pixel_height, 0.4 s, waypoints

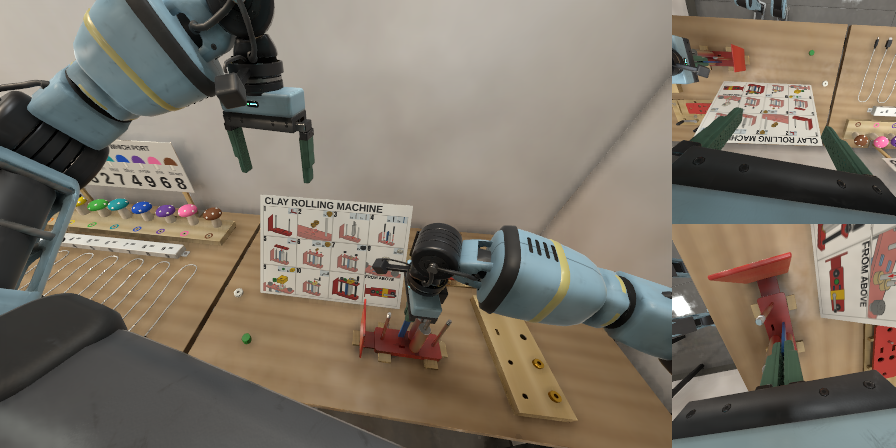R 166 481 248, 0 100 -1, 13 1 99, 4. L -104 181 354, 0 100 0, -95 0 31, 110. Base. Camera 616, 0 65 76, 100 0 0

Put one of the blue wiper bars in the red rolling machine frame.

R409314128500500500497 L275168435
